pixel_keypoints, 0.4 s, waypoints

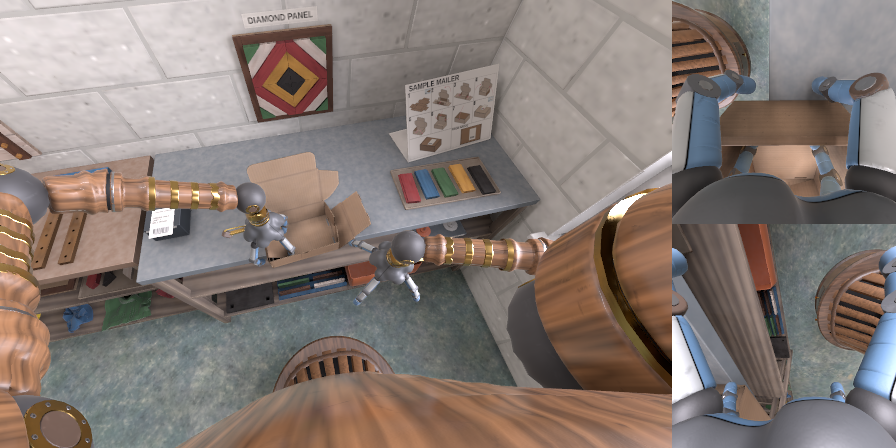R 157 159 919, -6 36 93, -66 69 -31, 195, tips 0 -137 158, 138 0 162, 0 138 162, -138 0 162. L -221 75 946, 1 50 86, -89 -40 24, 108, tips 0 64 179, 64 0 179, 2 -63 179, -67 1 179. Base. Camera 1694, 0 -51 -86

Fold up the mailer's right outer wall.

R555555500562533502525603497t500500500i500500500m500500500r491499492 L429508512421520509453546510t500501500i500500500m502499501r495498501 B500500500
